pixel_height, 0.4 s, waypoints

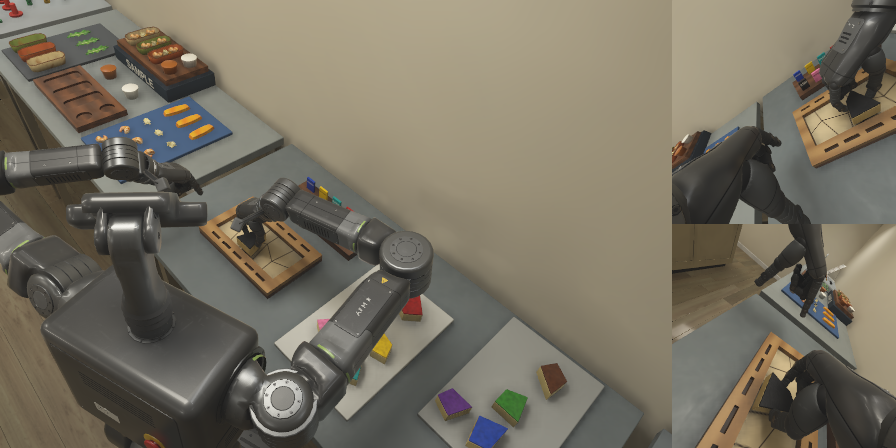R -151 922 817, 0 100 0, -67 0 74, 21, tips 15 22 124, 15 71 125, 6 46 63, -10 43 56, -22 42 51. L -326 872 872, 0 100 0, -61 0 -79, 72, tips 15 12 123, 15 -106 124, 6 -43 74, -10 -40 66, -21 -39 60. Base. Camera 986, 4 73 69, 100 -6 0

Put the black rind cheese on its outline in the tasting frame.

R252236061501500501485t501510498i501491499m500499501r500500500l500500500 L180202113500500500499t500500500i500500500m500500501r500500500l500500500 B500500500
